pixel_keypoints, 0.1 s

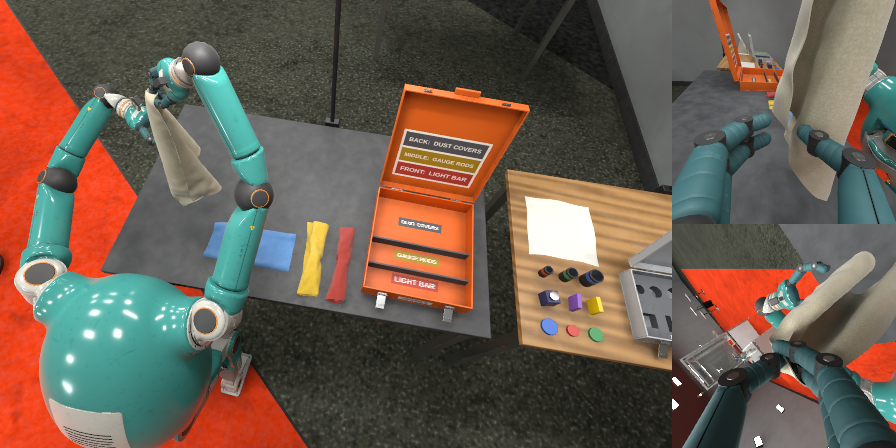R -446 -322 848, -75 2 66, 32 88 34, 0, tips 0 -1 144, 12 -4 144, -12 5 147. L -509 -270 1079, 85 53 6, -43 75 -51, 28, tips 0 23 145, 12 -22 146, -12 -22 146. Base. Camera 1124, 5 -46 -89

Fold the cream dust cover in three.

R340282500317298500321310500t500526482i500485490m500475486 L307340499334380497347363501t500500500i500500500m500500500 B500500500
